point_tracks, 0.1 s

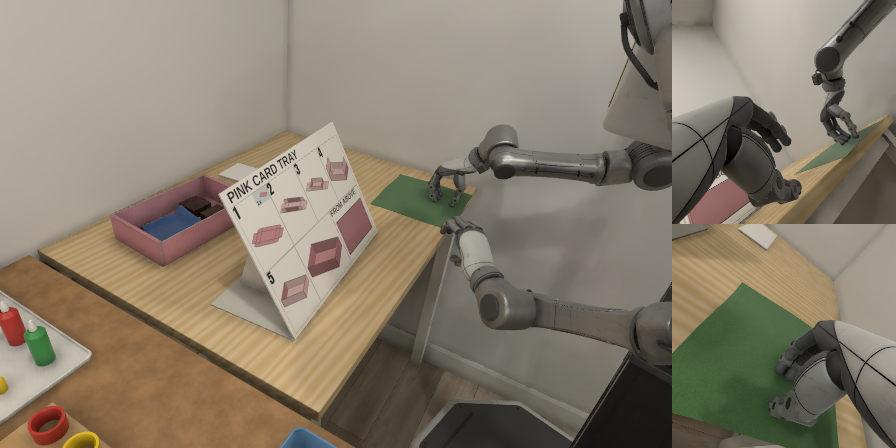R 313 -70 1290, -7 84 54, -79 -38 48, 30, tips 15 27 134, 25 74 135, 7 74 135, -12 74 132. L 274 47 1021, -22 0 97, 6 100 1, 46, tips 14 -20 134, 25 -82 135, 7 -82 135, -11 -83 131. Base. Camera 630, 7 -84 -54
0: (452.0, 161.1, 1.225)
1: (451.0, 202.0, 1.278)
2: (435.2, 195.9, 1.302)
3: (0.015, 0.027, 0.134)
4: (0.025, 0.074, 0.135)
5: (0.007, 0.074, 0.135)
6: (-0.012, 0.074, 0.132)
10: (483.3, 245.9, 0.904)
11: (455.4, 257.8, 1.022)
12: (453.7, 229.0, 1.021)
13: (0.014, -0.020, 0.134)
14: (0.025, -0.082, 0.135)
15: (0.007, -0.082, 0.135)
16: (-0.011, -0.083, 0.131)
base: (0.000, 0.000, 0.000)

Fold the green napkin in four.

0: (454.9, 162.4, 1.223)
1: (454.0, 203.4, 1.276)
2: (438.1, 197.3, 1.300)
4: (0.025, 0.073, 0.135)
5: (0.006, 0.074, 0.135)
6: (-0.012, 0.075, 0.131)
10: (483.3, 245.8, 0.904)
11: (455.4, 257.8, 1.022)
12: (453.7, 228.9, 1.021)
14: (0.025, -0.081, 0.135)
15: (0.007, -0.081, 0.135)
16: (-0.011, -0.082, 0.131)
